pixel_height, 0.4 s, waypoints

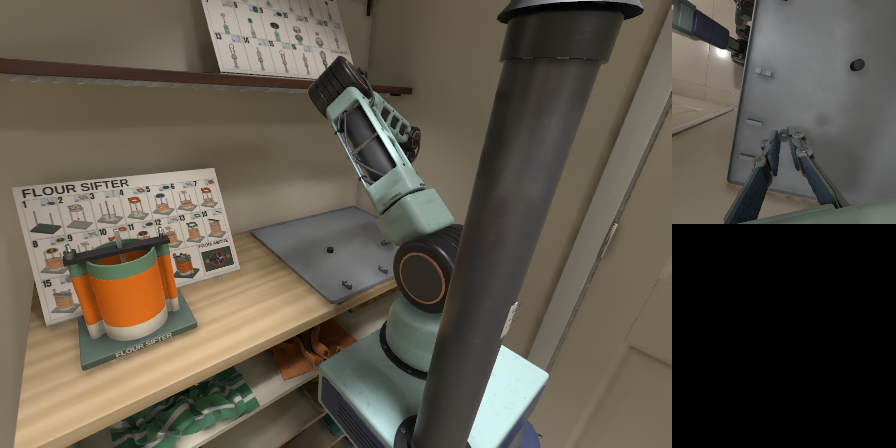R 201 400 902, 0 100 1, -92 0 39, 16. Base. Camera 499, 2 40 92, 100 -6 0

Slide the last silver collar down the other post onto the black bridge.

R356224137499468500484 B500500500
